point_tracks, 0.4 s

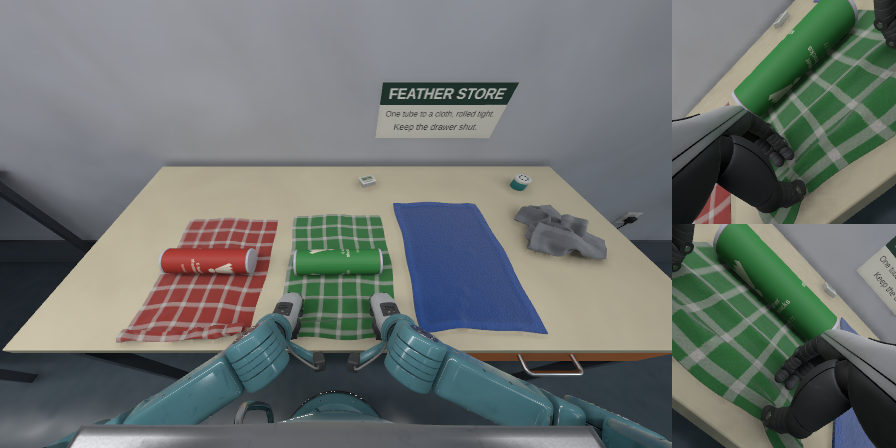R 97 235 535, 0 65 76, 0 -76 65, 31, tips 15 25 123, 21 70 125, 4 72 124. L -94 235 535, 1 66 75, 0 75 -66, 27, tips 15 -27 123, 21 -68 125, 4 -70 125. Base. Head 0 49. Camera 1372, 0 -66 -75
0: (383.7, 302.1, 0.445)
1: (376.7, 333.1, 0.519)
2: (374.1, 310.6, 0.552)
3: (0.015, 0.025, 0.123)
4: (0.021, 0.070, 0.125)
5: (0.004, 0.072, 0.124)
10: (287.1, 301.7, 0.445)
11: (294.4, 332.1, 0.520)
12: (296.7, 311.4, 0.551)
13: (0.015, -0.027, 0.123)
14: (0.021, -0.068, 0.125)
15: (0.004, -0.070, 0.125)
base: (0.000, 0.000, 0.000)
head: (0.002, 0.851)

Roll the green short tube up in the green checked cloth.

0: (383.3, 302.5, 0.448)
1: (375.7, 326.1, 0.533)
2: (374.7, 317.4, 0.546)
3: (0.017, 0.051, 0.117)
4: (0.020, 0.053, 0.121)
5: (0.004, 0.061, 0.122)
10: (287.5, 301.7, 0.449)
11: (295.3, 325.7, 0.533)
12: (296.3, 317.1, 0.546)
13: (0.017, -0.045, 0.120)
14: (0.020, -0.055, 0.122)
15: (0.004, -0.062, 0.124)
